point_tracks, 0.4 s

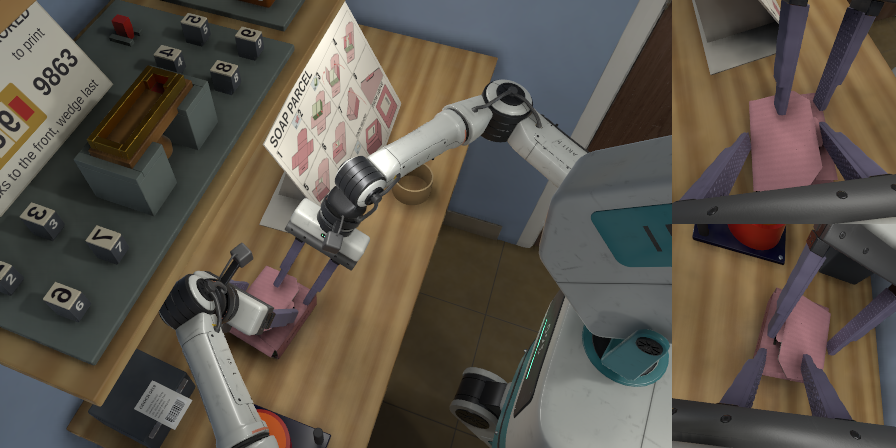R -73 114 1014, -43 69 58, -85 -52 -1, 50. L -124 138 1009, 30 13 95, 85 41 -32, 97. Base. Camera 980, -1 -55 -84
0: (321.7, 241.6, 0.944)
1: (310.6, 296.9, 1.014)
2: (277.2, 276.4, 1.014)
10: (233.7, 301.2, 0.896)
11: (292.4, 316.1, 0.990)
12: (238.8, 286.3, 1.028)
base: (0.000, 0.000, 0.000)

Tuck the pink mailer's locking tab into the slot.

0: (327.7, 247.7, 0.951)
1: (312.2, 299.3, 1.026)
2: (279.7, 278.2, 1.020)
10: (231.1, 299.7, 0.897)
11: (289.2, 314.4, 0.992)
12: (238.2, 286.3, 1.029)
